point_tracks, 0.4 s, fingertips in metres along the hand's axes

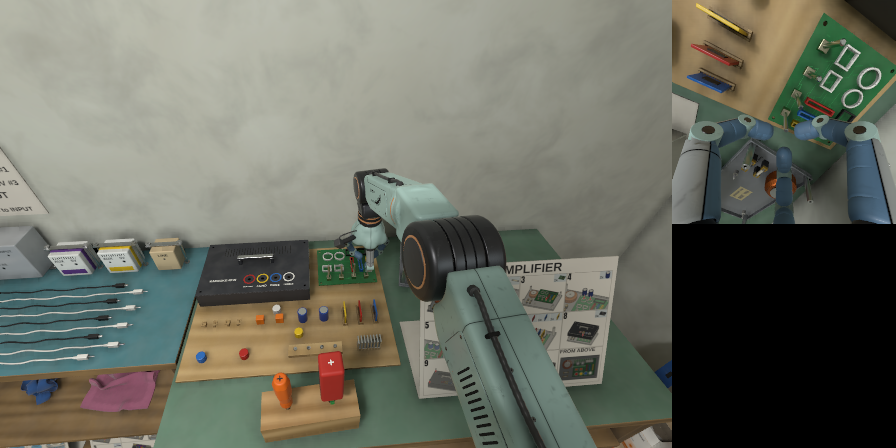R 85 101 901, 1 75 67, -4 -66 75, 26, tips 0 -21 132, 18 11 133, -18 11 132. Base. Camera 762, 0 -75 -66
0: (368.1, 227.7, 0.821)
1: (366.6, 266.1, 0.884)
2: (364.8, 253.5, 0.919)
3 thumb: (0.000, -0.021, 0.132)
4 index: (0.018, 0.011, 0.133)
5 middle: (-0.018, 0.011, 0.132)
base: (0.000, 0.000, 0.000)

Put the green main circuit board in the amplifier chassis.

0: (355.2, 228.1, 0.821)
1: (354.6, 267.0, 0.882)
2: (352.7, 254.6, 0.917)
